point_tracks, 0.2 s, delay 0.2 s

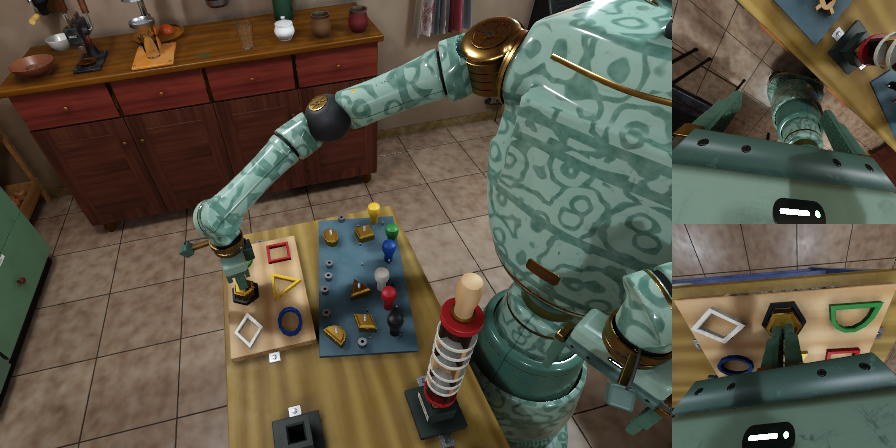R -217 134 943, 6 71 70, -37 -64 67, 4. L 358 233 574, 3 72 69, -63 -52 58, 110. Base. Camera 810, -6 -71 -70
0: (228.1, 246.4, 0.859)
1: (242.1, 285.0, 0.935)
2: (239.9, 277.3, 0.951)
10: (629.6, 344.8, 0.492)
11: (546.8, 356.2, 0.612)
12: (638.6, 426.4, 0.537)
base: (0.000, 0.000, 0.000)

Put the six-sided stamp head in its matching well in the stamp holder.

0: (229.0, 248.7, 0.864)
1: (242.5, 286.2, 0.942)
2: (240.7, 279.9, 0.956)
10: (629.7, 344.7, 0.492)
11: (546.9, 356.1, 0.612)
12: (638.6, 426.3, 0.537)
